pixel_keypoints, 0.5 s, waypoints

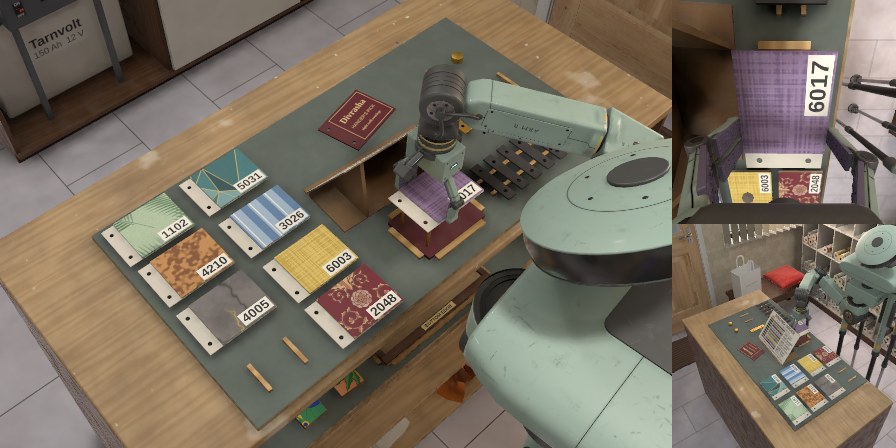R 162 -45 1398, 0 61 79, 66 60 -46, 99. Base. Camera 1198, -1 -60 -80

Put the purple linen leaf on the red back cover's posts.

R601389507573430505618484509 B500500500
